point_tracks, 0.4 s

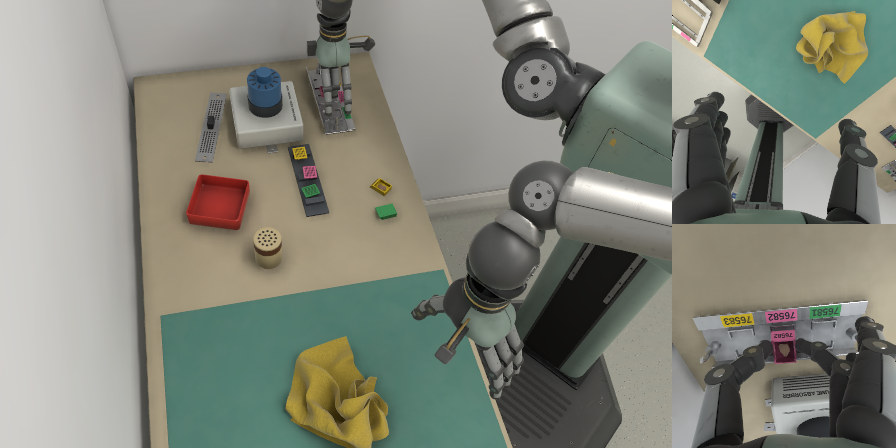R -13 -326 1533, -4 62 78, 22 77 -60, 24, tips 0 -22 145, 23 84 142, 0 20 146, -23 83 143. L 177 170 904, -4 58 81, -74 -56 37, 126, tips 0 76 145, 23 -74 147, 0 -74 147, -23 -74 147. Base. Camera 1101, 4 -58 -81
0: (331.5, 43.6, 1.440)
1: (327.8, 80.2, 1.547)
2: (331.7, 92.0, 1.520)
3: (0.000, -0.022, 0.145)
4: (0.023, 0.084, 0.142)
5: (0.000, 0.020, 0.146)
6: (-0.023, 0.083, 0.143)
10: (480.1, 302.8, 0.807)
11: (420.0, 311.9, 0.931)
12: (504.7, 377.7, 0.878)
13: (0.000, 0.076, 0.145)
14: (0.023, -0.074, 0.147)
15: (0.000, -0.074, 0.147)
16: (-0.023, -0.074, 0.147)
base: (0.000, 0.000, 0.000)

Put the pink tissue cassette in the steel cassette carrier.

0: (330.5, 47.0, 1.446)
1: (327.6, 85.1, 1.549)
2: (330.2, 93.0, 1.531)
3: (0.000, -0.018, 0.143)
4: (0.023, 0.084, 0.143)
5: (0.000, 0.012, 0.144)
6: (-0.023, 0.083, 0.142)
10: (480.1, 302.8, 0.807)
11: (419.9, 311.8, 0.931)
12: (504.6, 377.5, 0.878)
